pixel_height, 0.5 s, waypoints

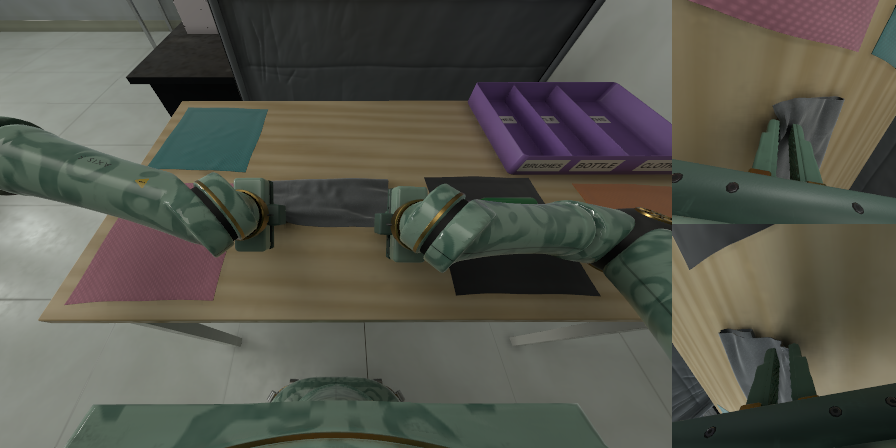R 102 375 245, -6 82 57, -2 57 -82, 13. L -124 376 264, 5 82 58, 0 -58 82, 13. Base. Head 0 57. Camera 401, 0 84 54, 100 0 0

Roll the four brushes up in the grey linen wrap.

R387221031497500500509 L273213029497500500506 B500500500 E499500
